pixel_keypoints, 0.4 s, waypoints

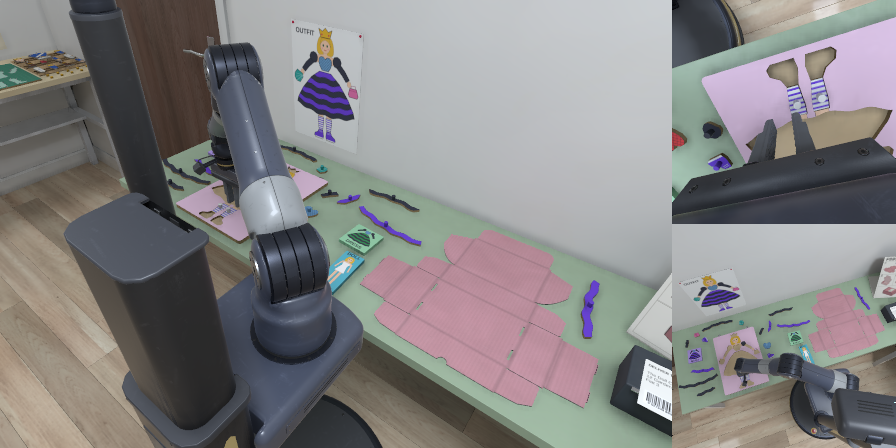R -298 -69 1222, -2 79 62, -81 -38 45, 24. Base. Camera 763, 2 -79 -61

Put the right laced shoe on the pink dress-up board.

R447419477457475481443470476 B500500500
